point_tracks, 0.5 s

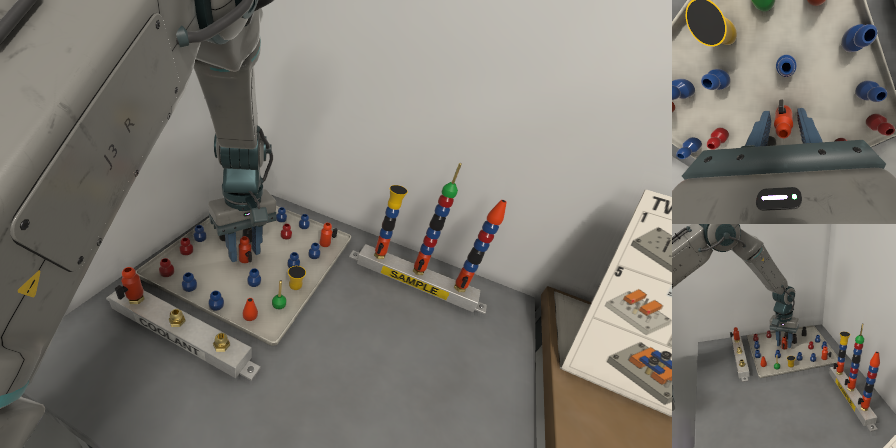R -181 53 706, -13 79 59, -82 25 -51, 38. Base. Camera 1335, 14 -79 -60
0: (242.1, 199.4, 0.635)
1: (257.3, 245.8, 0.721)
2: (229.4, 254.2, 0.691)
base: (0.000, 0.000, 0.000)

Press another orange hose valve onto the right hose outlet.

0: (242.5, 201.8, 0.637)
1: (248.5, 250.1, 0.714)
2: (238.9, 253.0, 0.704)
